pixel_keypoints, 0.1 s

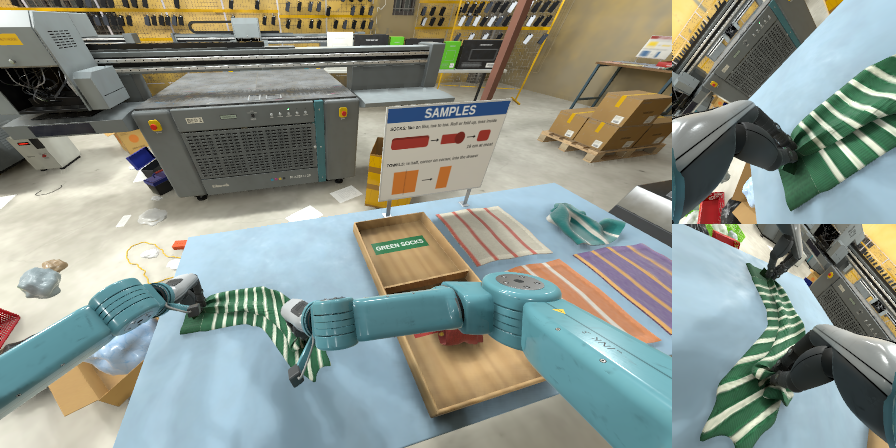R -84 253 525, 0 74 67, -69 -48 54, 0, tips 15 38 125, 22 50 126, 6 50 125. L -352 208 576, 0 74 67, 22 65 -72, 0, tips 15 -37 125, 22 -49 125, 2 -47 124. Base. Head 0 42. Camera 1385, 0 -74 -67

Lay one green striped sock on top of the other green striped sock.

R457625498t501507495i499503498m499510500 L341580498t502487493i499502497m501493499 B500500500 E501499
